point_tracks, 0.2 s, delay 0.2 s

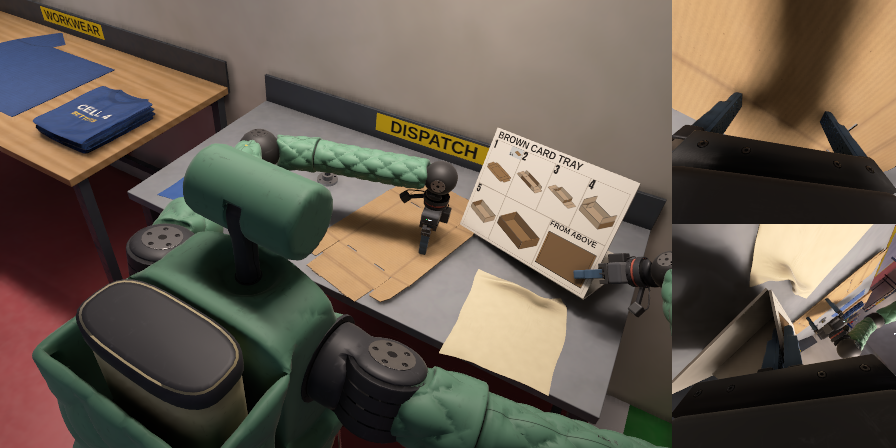R 595 123 1315, -60 11 79, -80 -4 -60, 3. L 264 37 1547, -4 76 65, 38 -59 71, 110. Base. Camera 1054, 2 -76 -65
0: (630.7, 271.7, 1.220)
1: (582.2, 273.4, 1.322)
2: (577.1, 273.5, 1.308)
10: (434.1, 203.3, 1.469)
11: (432.9, 222.7, 1.594)
12: (421.3, 250.3, 1.501)
base: (0.000, 0.000, 0.000)

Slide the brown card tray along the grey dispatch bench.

0: (630.0, 271.4, 1.215)
1: (582.5, 273.6, 1.319)
2: (577.8, 273.7, 1.308)
10: (416.9, 204.9, 1.434)
11: (419.6, 224.8, 1.557)
12: (402.6, 252.3, 1.469)
